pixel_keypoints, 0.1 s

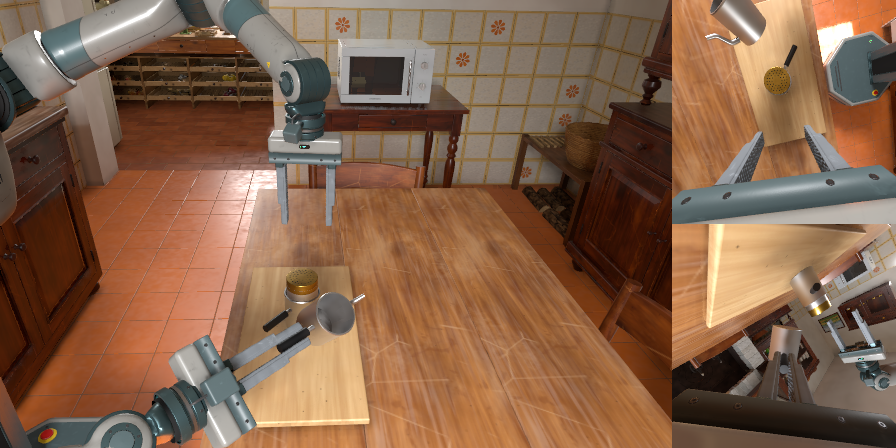R -58 167 682, 71 -33 63, -52 -84 15, 13. L -56 -13 907, -2 88 48, -100 -4 3, 74. Base. Camera 614, 2 -88 -48

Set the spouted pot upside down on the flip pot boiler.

R389709504458652513455635499 L469402500446487500494490500 B500500500
